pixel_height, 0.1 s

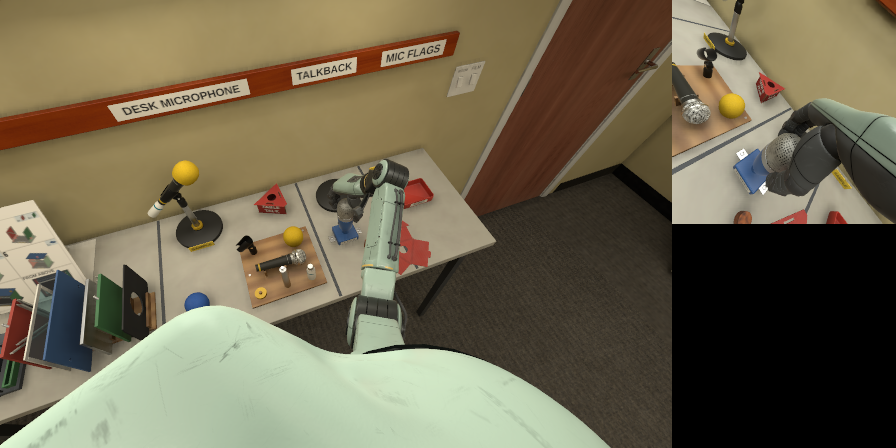R 33 771 585, 1 100 0, -70 1 72, 64, tips 20 15 148, 31 98 150, 8 98 150, -13 49 79. Base. Head 46 55. Camera 915, 0 82 57, 100 0 0

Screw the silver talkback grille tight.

R345209145499464501501t500500500i499501500m500500501r500500500 B500500500
